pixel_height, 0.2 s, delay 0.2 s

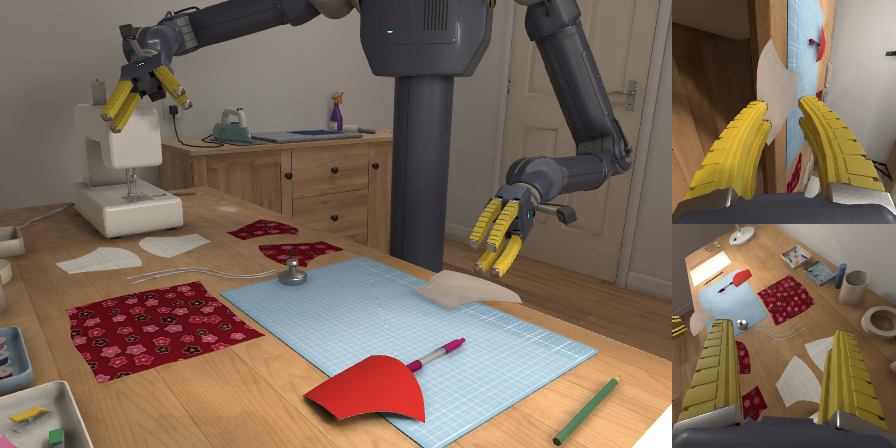R -349 42 944, 23 54 -81, -95 32 -6, 110. L 252 272 796, -57 44 -69, -28 -90 -34, 38. Camera 311, 0 26 97, 100 0 0

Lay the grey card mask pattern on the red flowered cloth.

R146112269500500500500 L486258034498499501499
